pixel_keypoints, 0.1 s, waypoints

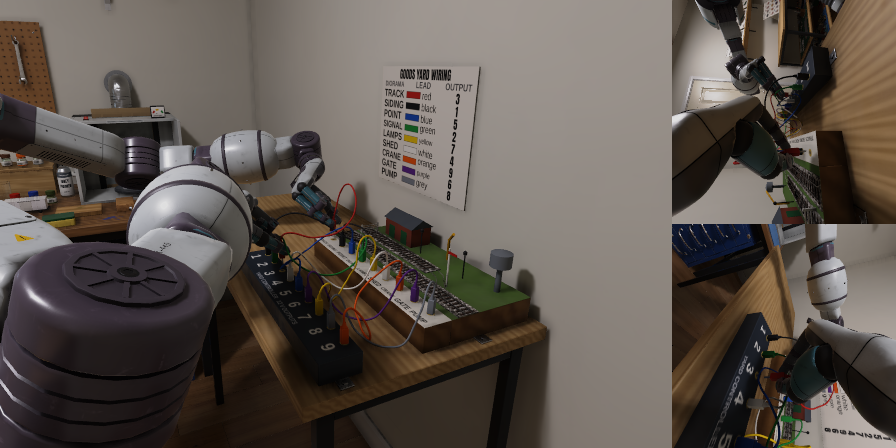R -115 43 918, 66 58 48, -27 -41 87, 0, tips 21 44 152, 24 70 155, 9 56 79. L -10 -14 1071, 63 73 -27, 49 -11 86, 0, tips 23 -43 153, 27 -69 155, 9 -56 78. Base. Camera 445, 1 -94 -33

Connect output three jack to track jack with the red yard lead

R400478500t502520493i504479492m500499501 L464441497498491499493493499t504479493i502520492m500501501 B500500500
